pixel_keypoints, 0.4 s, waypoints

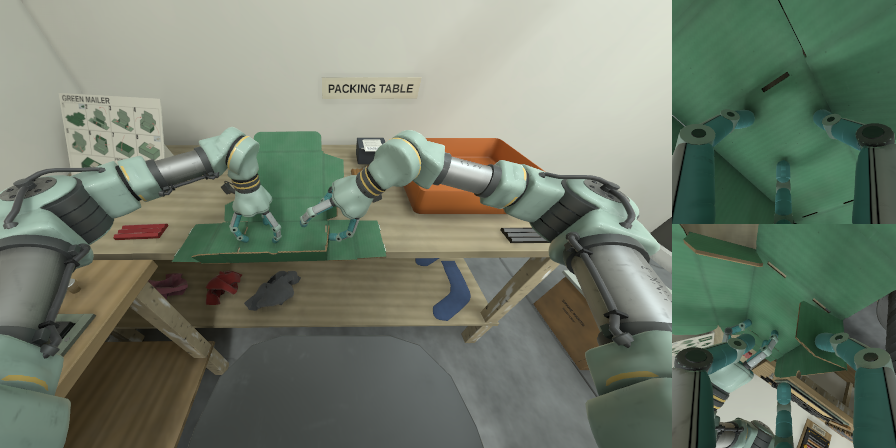R -38 -7 536, -65 45 61, 0 81 -59, 75, tips 0 -45 147, 41 24 147, -39 23 147. L -208 23 629, 0 74 67, 1 -67 74, 76, tips 0 45 146, 39 -23 146, -41 -25 146. Base. Head 0 42. Camera 457, 0 -74 -67

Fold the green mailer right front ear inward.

R497460493466478490463523498t500500500i498497500m500500500 L416465514431498517421537507t500500500i503497502m492493501 B500500500 E501500
